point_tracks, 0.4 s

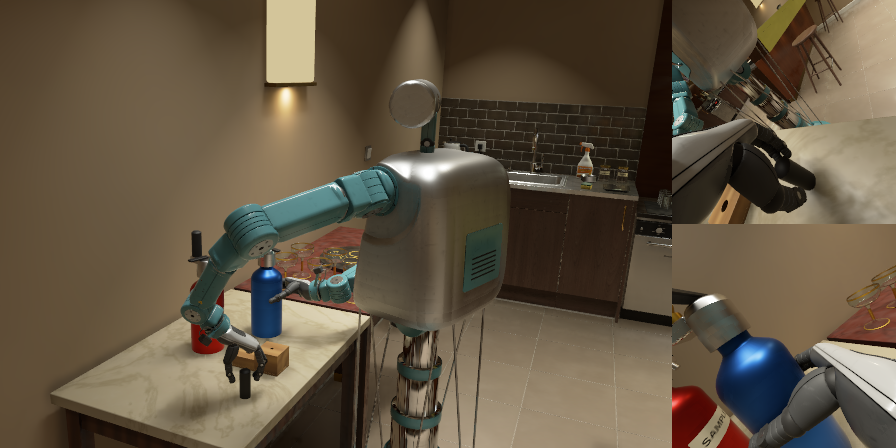R -210 217 1850, -90 30 -32, -40 -24 88, 90, tips 16 -7 124, 21 100 126, 4 98 126. L -228 378 1498, -3 97 25, -93 7 -36, 44, tips 15 -17 124, 24 -76 126, 7 -77 125. Base. Camera 1668, 3 -97 -25
0: (302.3, 280.5, 1.888)
1: (272.2, 300.0, 1.801)
2: (261.4, 287.5, 1.898)
3: (0.016, -0.007, 0.124)
4: (0.021, 0.100, 0.126)
5: (0.004, 0.098, 0.126)
10: (242.9, 330.6, 1.468)
11: (230.5, 377.1, 1.487)
12: (255.8, 373.0, 1.510)
13: (0.015, -0.017, 0.124)
14: (0.024, -0.076, 0.126)
15: (0.007, -0.077, 0.125)
base: (0.000, 0.000, 0.000)

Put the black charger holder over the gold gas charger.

0: (302.8, 281.4, 1.890)
1: (272.0, 300.1, 1.809)
2: (262.6, 289.3, 1.893)
3: (0.012, 0.030, 0.126)
4: (0.020, 0.077, 0.129)
5: (0.004, 0.080, 0.125)
10: (242.8, 330.5, 1.468)
11: (233.0, 376.5, 1.490)
12: (253.2, 373.4, 1.508)
13: (0.015, -0.026, 0.124)
14: (0.024, -0.068, 0.125)
15: (0.007, -0.069, 0.125)
